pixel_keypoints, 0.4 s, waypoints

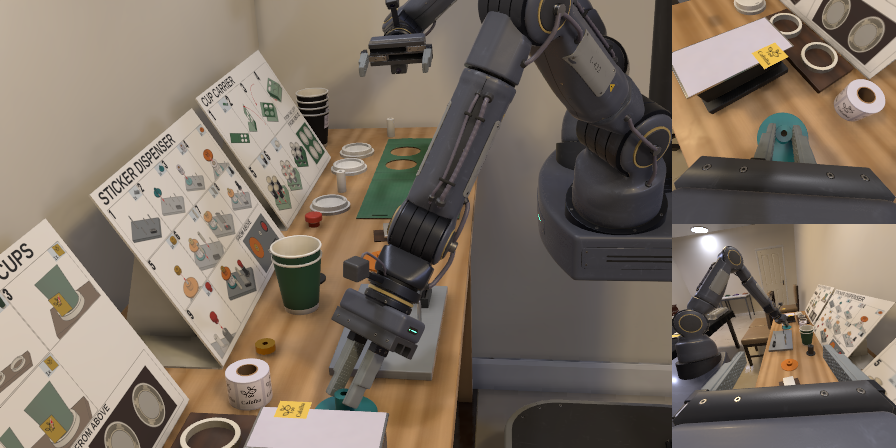R 111 -300 1644, -14 53 -84, -98 3 19, 110. L 11 211 1074, -44 90 -6, -64 -26 73, 23. Base. Camera 1444, -7 -92 -39

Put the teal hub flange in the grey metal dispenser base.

R561233500590263501523269500 L551564485504689478514698493 B500500500
